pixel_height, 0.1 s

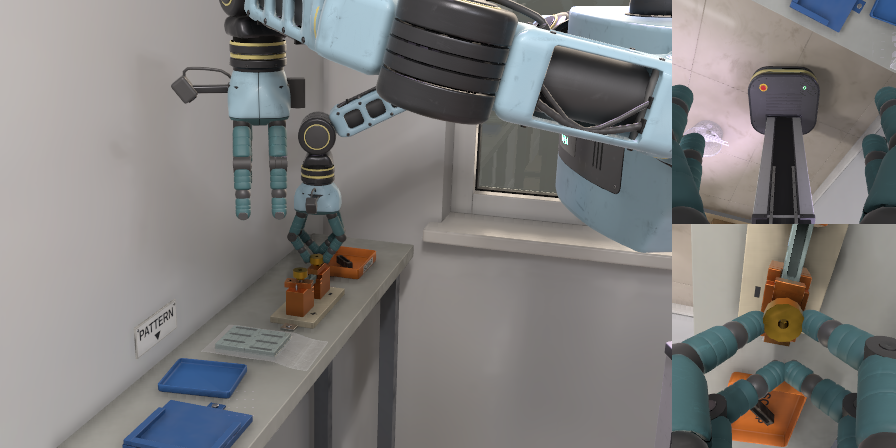R -30 533 1504, 0 100 0, -99 0 11, 18, tips 19 -17 130, 19 17 131, -19 6 126, -19 -5 126. L -81 258 934, 0 100 0, -8 0 100, 112, tips 19 66 131, 19 -66 131, -19 -66 131, -19 66 131. Base. Camera 618, 0 30 95, 100 -1 0

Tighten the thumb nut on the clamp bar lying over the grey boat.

R323253085500581500485t500519492i500469483m500483490r500517490 L260189360500500500500 B500500500
